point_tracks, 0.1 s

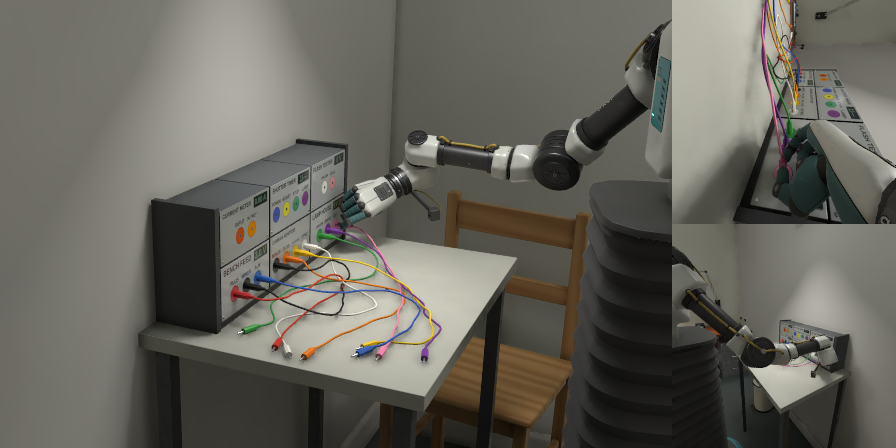R 12 5 1881, -77 52 36, -35 13 -93, 2, tips 17 34 106, 19 57 108, 7 45 63, -10 43 56, -22 42 51. Base. Camera 621, 2 -95 -30
0: (383.8, 196.4, 1.838)
1: (342.3, 224.7, 1.892)
2: (338.9, 226.0, 1.871)
3: (0.017, 0.034, 0.106)
4: (0.019, 0.057, 0.108)
5: (0.007, 0.045, 0.063)
6: (-0.010, 0.043, 0.056)
7: (-0.022, 0.042, 0.051)
base: (0.000, 0.000, 0.000)

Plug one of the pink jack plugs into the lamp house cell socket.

0: (387.6, 197.9, 1.834)
1: (346.3, 226.0, 1.891)
2: (342.1, 227.7, 1.866)
3: (0.017, 0.031, 0.107)
4: (0.019, 0.060, 0.108)
7: (-0.021, 0.042, 0.051)
